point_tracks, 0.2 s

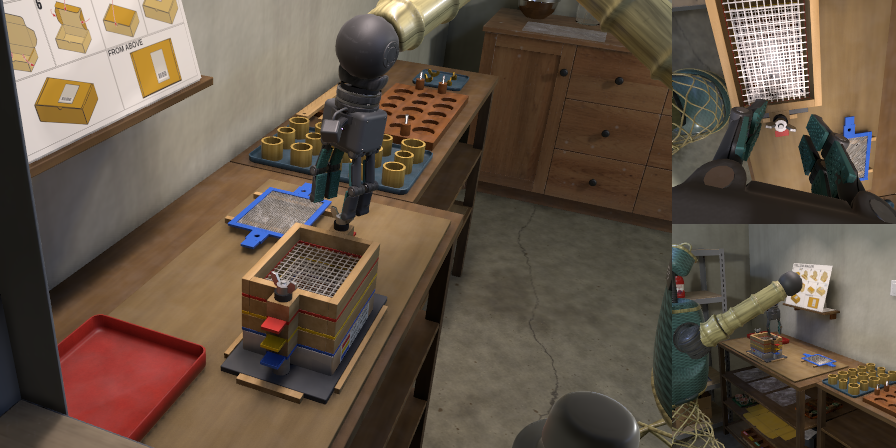R 6 -40 1072, -16 88 45, -70 -42 58, 54. Base. Camera 675, 6 -88 -48
0: (352.6, 122.0, 1.018)
1: (356.9, 206.7, 1.050)
2: (322.3, 187.1, 1.093)
base: (0.000, 0.000, 0.000)

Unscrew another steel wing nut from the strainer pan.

0: (363.8, 121.7, 1.013)
1: (347.7, 206.8, 1.036)
2: (324.2, 182.2, 1.088)
